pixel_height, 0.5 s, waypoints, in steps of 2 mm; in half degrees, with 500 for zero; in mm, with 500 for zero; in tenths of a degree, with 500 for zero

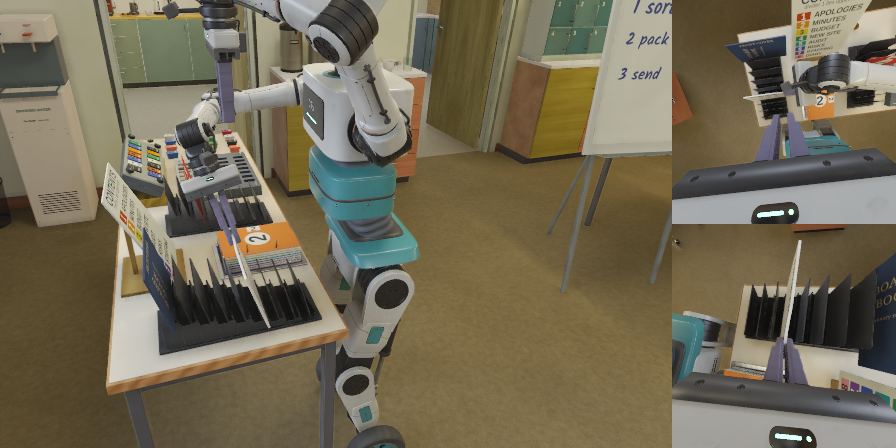R -228 575 948, 35 89 -28, -91 25 -33, 4. L -214 273 939, 0 100 0, -35 0 94, 14. Base. Camera 1540, 1 49 87, 100 -3 0

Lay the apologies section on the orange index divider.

R222204526487514479496 L227114633500500500500 B500500500
